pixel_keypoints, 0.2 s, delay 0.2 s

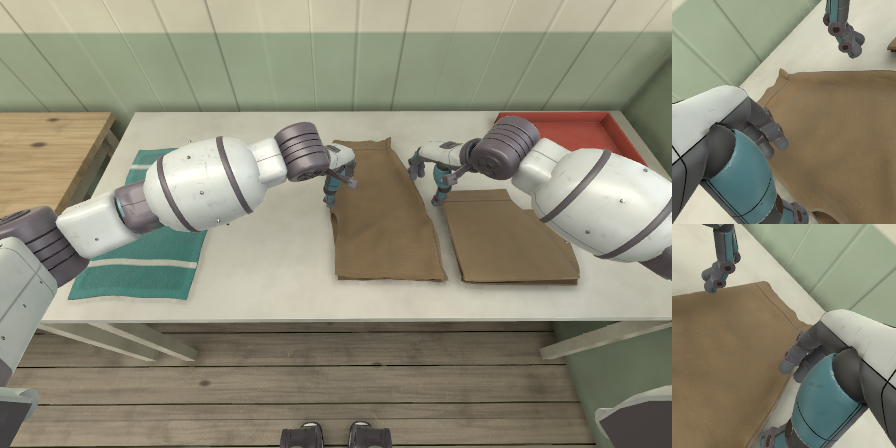R 226 -95 776, 0 53 85, -40 -78 49, 70, tips 21 13 153, 30 103 155, 6 103 154. L 5 -90 786, 0 53 85, -40 78 -49, 70, tips 21 -13 153, 30 -103 155, 6 -103 154. Base. Head 0 58. Camera 708, 0 -53 -85

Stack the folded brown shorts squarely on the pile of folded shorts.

R592413560588482550573439554t500500500i500500500m500500500 L508415550503482542512440546t500500500i500501500m500501500 B500500500 E500499
